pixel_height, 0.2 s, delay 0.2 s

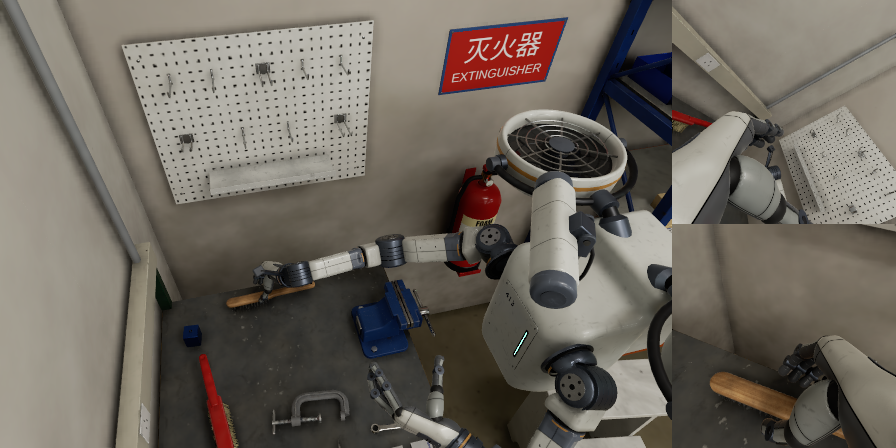R -223 1101 795, -45 88 -14, -28 0 96, 52, tips 15 13 125, 21 80 125, 4 80 125, -12 81 122, -27 83 109. L 126 759 383, -12 -17 98, 99 -3 11, 96, tips 15 12 123, 21 -106 124, 4 -106 125, -13 -107 122, -28 -104 102. Camera 1168, 0 72 69, 100 0 0

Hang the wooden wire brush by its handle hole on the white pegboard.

R260294040500501500501t500500500i500500500m500500500l500501500 L406365408
